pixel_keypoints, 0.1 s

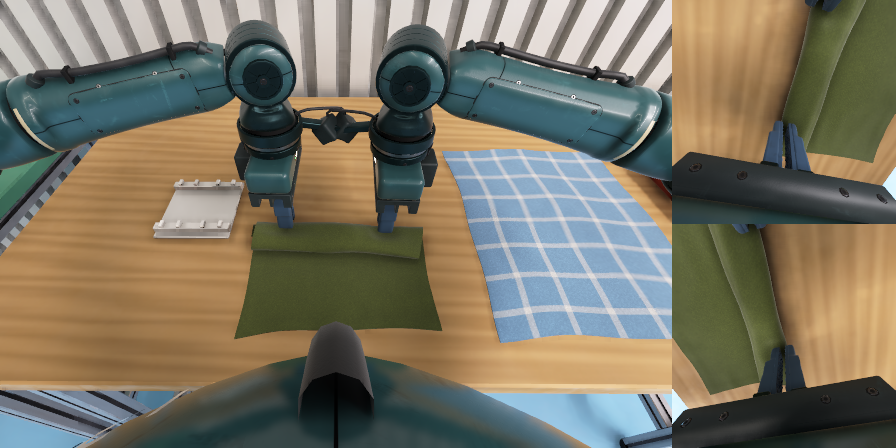R 70 -5 458, 0 66 75, 4 -75 66, 6. L -71 -11 462, 0 67 75, -4 75 -67, 6. Base. Head 0 49. Camera 371, 0 -66 -75

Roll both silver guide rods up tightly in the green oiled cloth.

R563409461550526466549501473 L434401462445519466449494474
